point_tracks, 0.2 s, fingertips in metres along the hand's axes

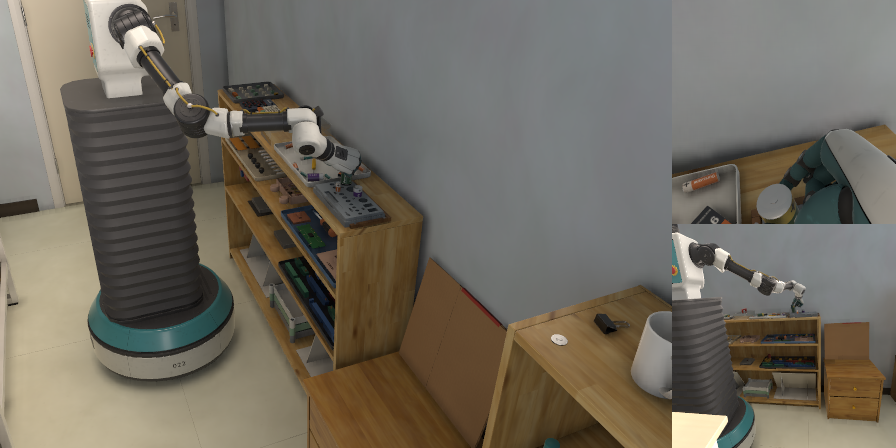R 35 -170 1838, 5 33 94, 99 8 -8, 16, tips 15 25 124, 15 66 125, 7 45 63, -10 42 56, -22 42 51. Base. Camera 1723, 3 -86 -50
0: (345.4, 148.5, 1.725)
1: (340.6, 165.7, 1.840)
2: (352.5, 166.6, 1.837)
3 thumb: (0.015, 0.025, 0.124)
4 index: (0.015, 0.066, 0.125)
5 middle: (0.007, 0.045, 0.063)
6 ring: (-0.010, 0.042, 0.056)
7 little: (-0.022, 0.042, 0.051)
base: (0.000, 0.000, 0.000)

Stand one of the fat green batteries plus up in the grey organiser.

0: (345.4, 148.8, 1.728)
1: (343.2, 166.0, 1.842)
2: (350.0, 166.5, 1.840)
3 thumb: (0.017, 0.044, 0.119)
4 index: (0.018, 0.048, 0.119)
6 ring: (-0.010, 0.043, 0.056)
7 little: (-0.021, 0.042, 0.051)
